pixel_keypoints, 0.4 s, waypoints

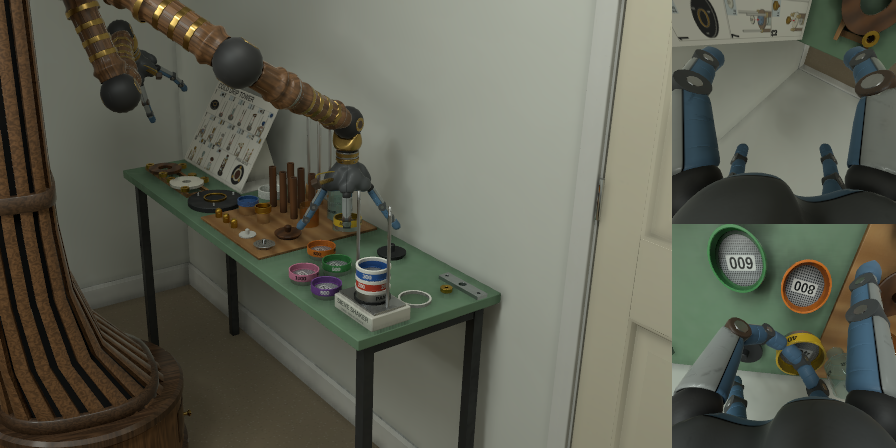R 29 5 2313, 0 93 38, 4 -38 93, 0, tips 0 -8 162, 122 0 175, 0 9 162, -129 0 171. L -620 -437 2959, 18 56 81, 12 81 -58, 195, tips 0 110 179, 110 0 179, 0 -110 179, -110 0 179. Base. Camera 951, 0 -93 -37

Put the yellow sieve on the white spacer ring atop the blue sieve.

R470434444470503447473498447t500506495i506500496m500490492r500500500 L304268500 B500500500
